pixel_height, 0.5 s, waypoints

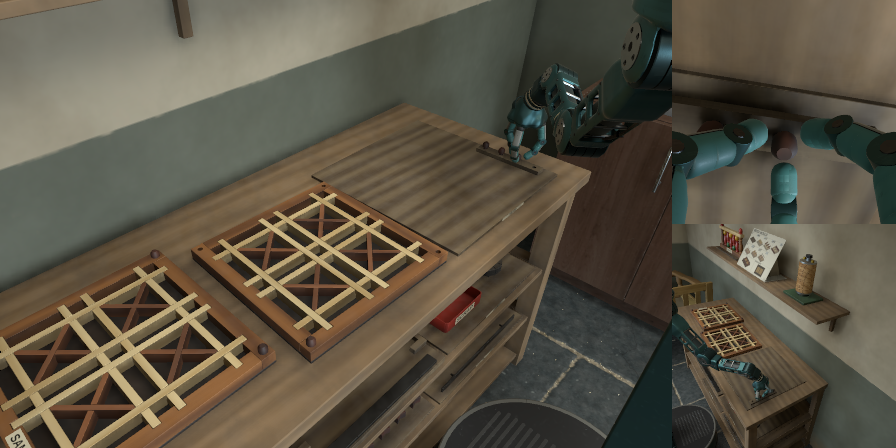R 494 704 1254, 0 100 0, 42 0 -91, 27, tips 0 -21 152, 19 11 152, -19 11 152. Base. Camera 745, 0 60 80, 100 0 0

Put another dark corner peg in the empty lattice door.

R518152045500500500485t500507500i493496500m507496500 B500500500
